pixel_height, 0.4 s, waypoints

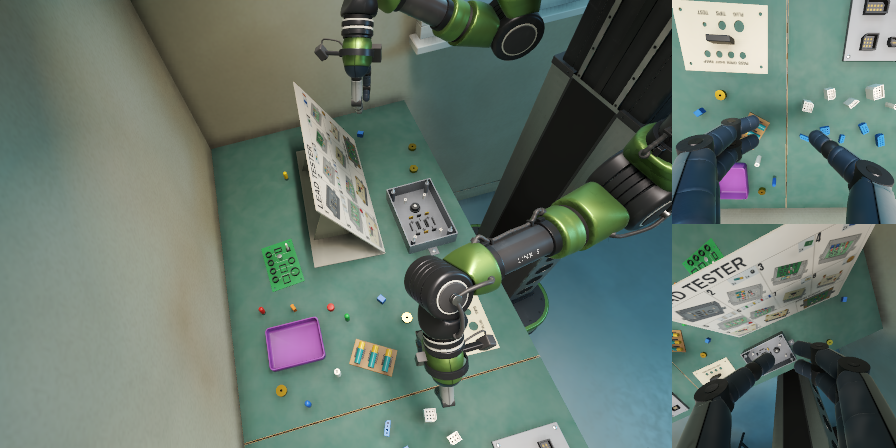R -1 579 667, 0 100 0, 14 0 99, 19, tips 0 -19 145, 12 18 147, -12 18 147. L 110 744 136, 1 100 -1, 16 -1 -99, 54, tips 0 36 145, 12 -35 147, -12 -35 147. Base. Camera 926, -8 85 52, 100 9 0

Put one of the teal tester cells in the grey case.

R359100347500500500499t500500500i500500500m500500500 L361346085501549501501t500501500i500500500m500500500 B500500500
